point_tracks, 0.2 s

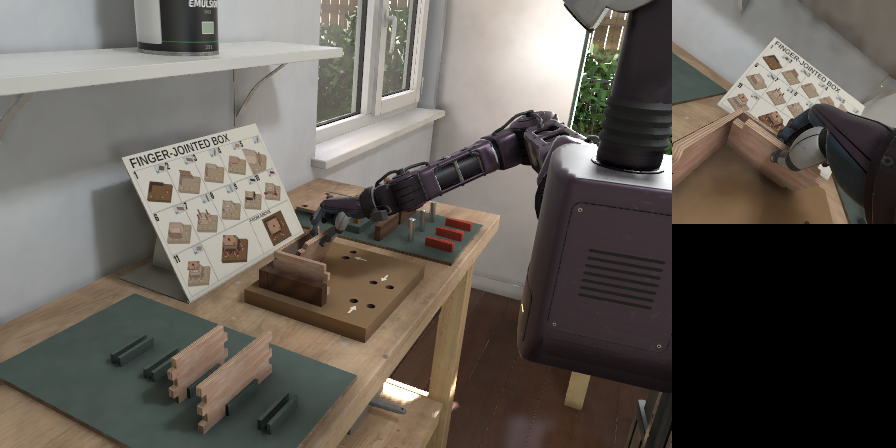R -32 28 1101, -48 80 36, -79 -57 22, 4, tips 13 30 105, 19 47 105, 5 46 105, -8 36 47, -18 35 43. Base. Camera 549, 5 -93 -37
0: (348.1, 187.1, 1.057)
1: (323.6, 240.5, 1.098)
2: (314.0, 233.4, 1.103)
3: (0.013, 0.030, 0.105)
4: (0.019, 0.047, 0.105)
5: (0.005, 0.046, 0.105)
6: (-0.008, 0.036, 0.047)
7: (-0.018, 0.035, 0.043)
base: (0.000, 0.000, 0.000)

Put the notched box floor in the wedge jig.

0: (350.2, 189.5, 1.057)
1: (326.0, 243.1, 1.098)
2: (315.6, 235.5, 1.104)
3: (0.013, 0.028, 0.105)
4: (0.020, 0.050, 0.105)
5: (0.005, 0.048, 0.105)
6: (-0.009, 0.035, 0.047)
